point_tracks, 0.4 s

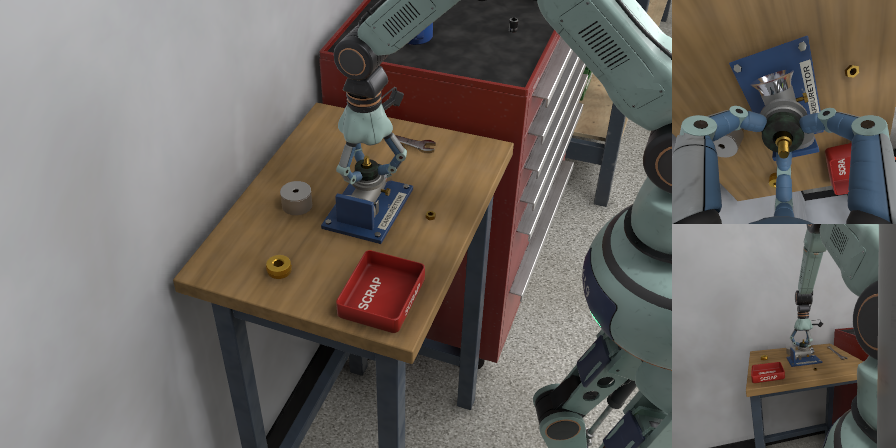R 57 -94 1572, 5 75 66, 33 61 -72, 39, tips 0 -29 133, 23 13 132, -23 13 132. Base. Camera 1054, -5 -75 -66
0: (363.9, 116.9, 1.493)
1: (360.3, 162.6, 1.593)
2: (371.8, 180.8, 1.550)
3: (0.000, -0.029, 0.133)
4: (0.023, 0.013, 0.132)
5: (-0.023, 0.013, 0.132)
base: (0.000, 0.000, 0.000)

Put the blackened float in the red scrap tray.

0: (362.8, 93.3, 1.456)
1: (361.3, 143.9, 1.551)
2: (369.9, 157.4, 1.519)
3: (0.000, -0.026, 0.132)
4: (0.016, 0.010, 0.129)
5: (-0.017, 0.010, 0.128)
